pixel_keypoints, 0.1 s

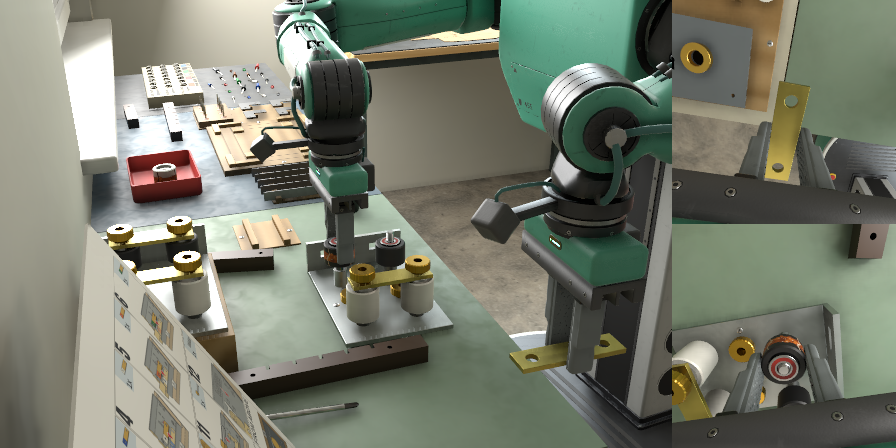R 5 29 987, 3 91 42, -27 -39 88, 39. L 204 108 661, 3 91 42, -27 -40 88, 25. Base. Camera 504, -3 -91 -42

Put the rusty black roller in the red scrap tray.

R500385493504520511500511476 L746495501720665494741697508 B500500500
